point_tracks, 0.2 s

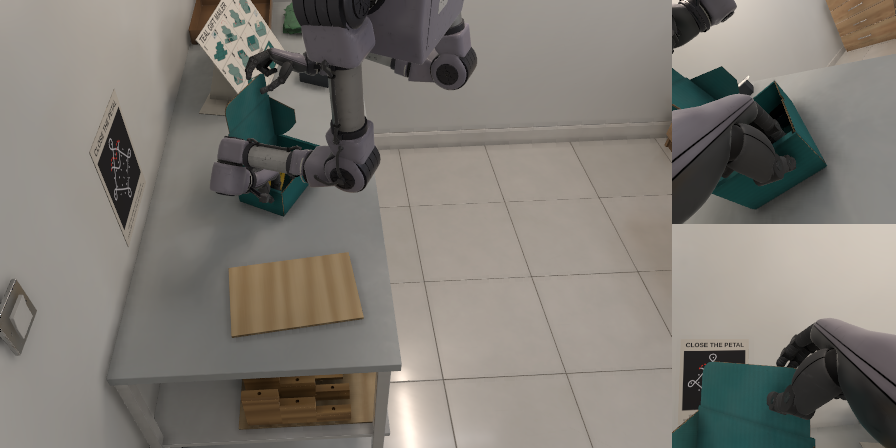R -204 -367 1507, -70 71 1, -69 -68 -23, 34, tips 15 23 124, 23 71 125, 5 72 125, -11 40 66, -27 37 60. L -166 -73 1528, 11 54 84, -44 78 -45, 3, tips 15 -37 124, 21 -55 126, 5 -55 125, -12 -43 55, -28 -40 50. Base. Camera 1110, -2 -69 -72
0: (288.9, 48.2, 1.506)
1: (263.8, 88.9, 1.514)
2: (248.8, 73.5, 1.501)
3: (0.015, 0.023, 0.124)
4: (0.023, 0.071, 0.125)
5: (0.005, 0.072, 0.125)
6: (-0.011, 0.040, 0.066)
7: (-0.027, 0.037, 0.060)
10: (261.9, 166.7, 1.427)
11: (269.6, 198.3, 1.522)
12: (273.8, 191.7, 1.533)
13: (0.015, -0.037, 0.124)
14: (0.021, -0.055, 0.126)
15: (0.005, -0.055, 0.125)
16: (-0.012, -0.043, 0.055)
17: (-0.028, -0.040, 0.050)
base: (0.000, 0.000, 0.000)

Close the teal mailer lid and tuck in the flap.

0: (289.1, 48.1, 1.506)
1: (263.0, 87.8, 1.513)
2: (249.9, 74.4, 1.502)
3: (0.015, 0.027, 0.124)
4: (0.023, 0.067, 0.125)
5: (0.005, 0.068, 0.125)
6: (-0.011, 0.040, 0.067)
10: (262.7, 169.4, 1.434)
11: (270.6, 200.5, 1.529)
12: (274.3, 194.7, 1.538)
13: (0.021, -0.075, 0.103)
14: (0.019, -0.031, 0.115)
15: (0.005, -0.037, 0.114)
16: (-0.012, -0.044, 0.055)
17: (-0.027, -0.039, 0.051)
